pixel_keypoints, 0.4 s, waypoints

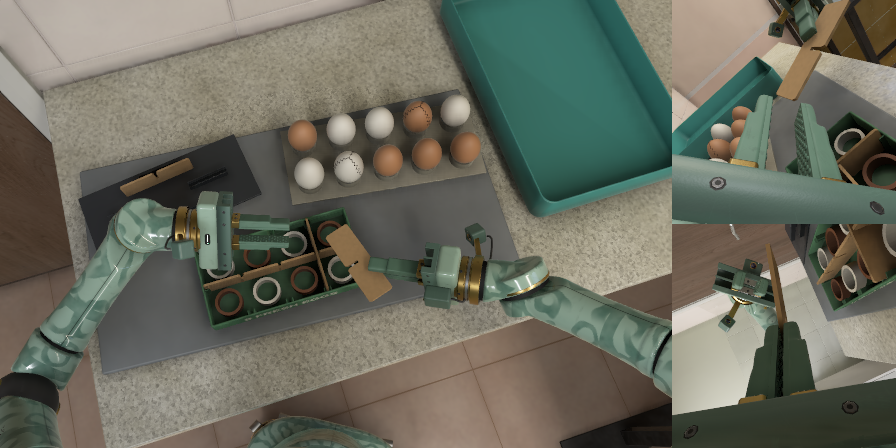R 62 63 889, -95 -11 30, 21 47 86, 2. L -82 14 903, 100 3 9, -7 86 51, 20. Base. Camera 1044, 0 -33 -94

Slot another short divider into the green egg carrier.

R572580479501558523507561517 L303481516384489537382451551 B500500500
